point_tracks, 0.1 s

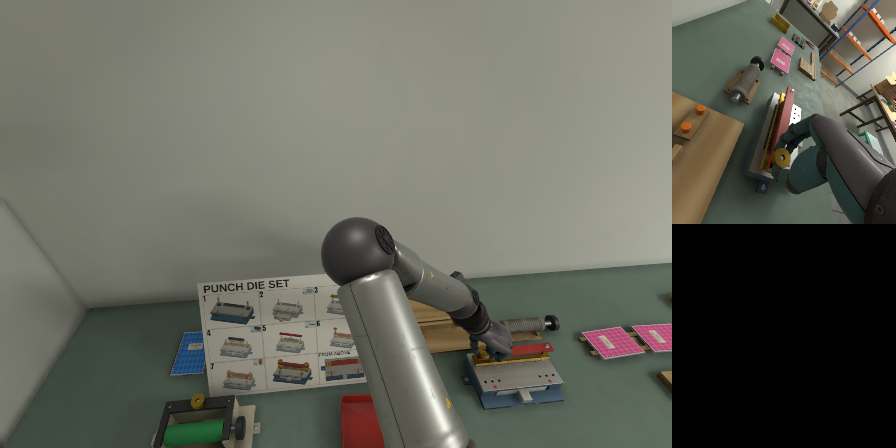R 372 319 806, 0 79 61, 100 5 -6, 21, tips 15 30 124, 24 66 125, 6 66 125, -10 43 56, -22 42 50. Base. Camera 846, 0 -79 -61
0: (497.7, 320.8, 0.732)
1: (474.3, 348.9, 0.807)
2: (491.1, 350.0, 0.804)
3: (0.015, 0.030, 0.124)
4: (0.024, 0.066, 0.125)
5: (0.006, 0.066, 0.125)
6: (-0.010, 0.043, 0.056)
7: (-0.022, 0.042, 0.050)
base: (0.000, 0.000, 0.000)

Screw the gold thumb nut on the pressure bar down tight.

0: (497.6, 320.0, 0.732)
1: (477.2, 348.5, 0.806)
2: (488.2, 349.3, 0.805)
3: (0.015, 0.033, 0.123)
4: (0.024, 0.063, 0.124)
5: (0.006, 0.064, 0.124)
6: (-0.010, 0.044, 0.055)
7: (-0.021, 0.042, 0.050)
